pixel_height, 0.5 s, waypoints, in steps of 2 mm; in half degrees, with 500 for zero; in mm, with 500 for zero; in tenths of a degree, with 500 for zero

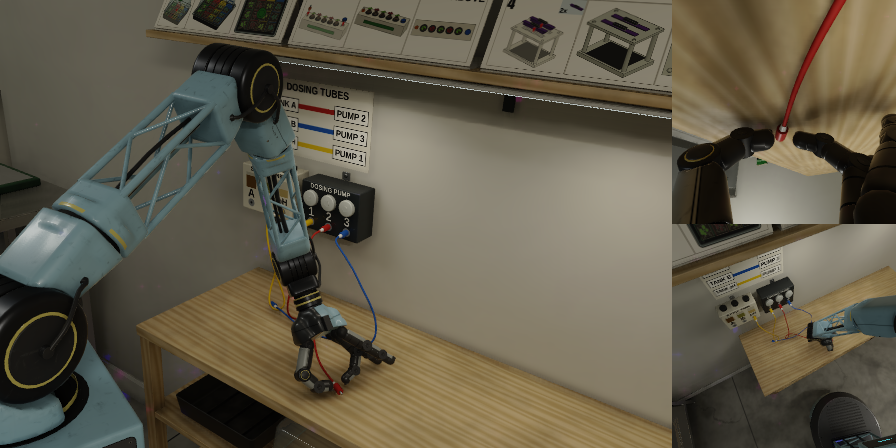R 43 798 1078, 39 82 -42, 84 -13 52, 21, tips 0 -24 158, 30 123 158, 0 21 161, -30 122 160. Base. Camera 1632, 2 37 93, 100 -5 0

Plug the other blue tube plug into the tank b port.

R337380423500500500501t500500500i500502499m500500500r500502498 B500500500
